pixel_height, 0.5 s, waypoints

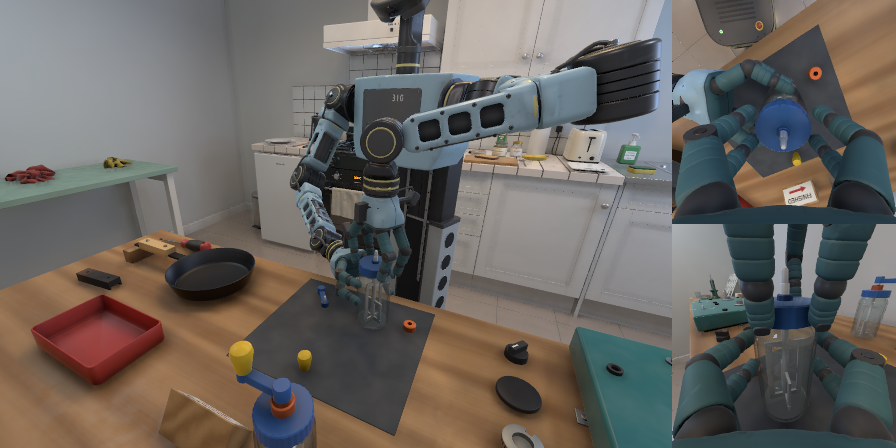R 74 335 509, 43 0 -90, -90 0 -43, 57, tips 19 -35 130, 19 38 131, -19 38 131, -19 -35 131. L 75 280 504, 0 100 0, 54 0 -84, 58, tips 19 37 131, 19 -37 131, -19 -37 131, -19 37 131. Base. Camera 410, 0 37 93, 100 -1 0

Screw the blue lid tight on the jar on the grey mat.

R372286076500500500485t500531491i500452480m500452480r500547480 L375262130500475500498t500497500i500502500m500502500r500498500 B500500500
